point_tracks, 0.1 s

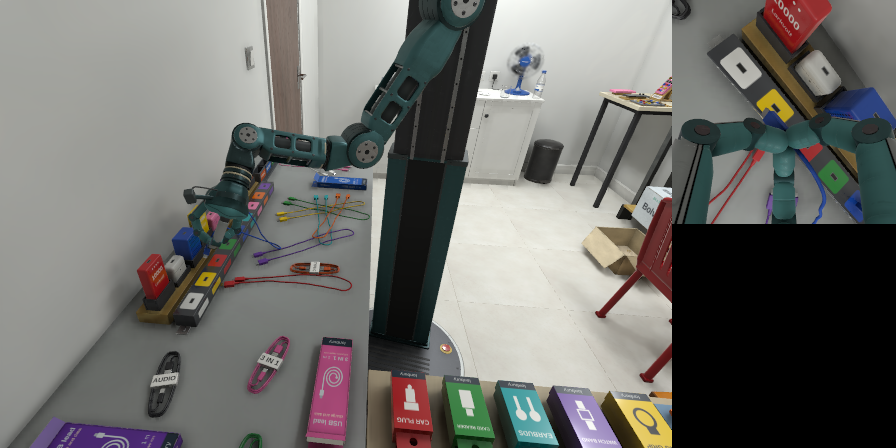R -282 46 779, -47 82 32, -29 -49 82, 1, tips 0 -5 134, 9 5 136, -9 5 137. Base. Camera 580, 1 -85 -53
0: (228.1, 198.1, 0.740)
1: (208.3, 246.3, 0.770)
2: (208.3, 241.2, 0.787)
3: (0.000, -0.005, 0.134)
4: (0.009, 0.005, 0.136)
5: (-0.009, 0.005, 0.137)
base: (0.000, 0.000, 0.000)

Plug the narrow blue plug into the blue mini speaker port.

0: (223.4, 188.9, 0.744)
1: (201.9, 234.6, 0.781)
2: (199.4, 228.8, 0.792)
3: (0.000, 0.003, 0.128)
4: (-0.006, -0.003, 0.123)
5: (0.008, -0.004, 0.123)
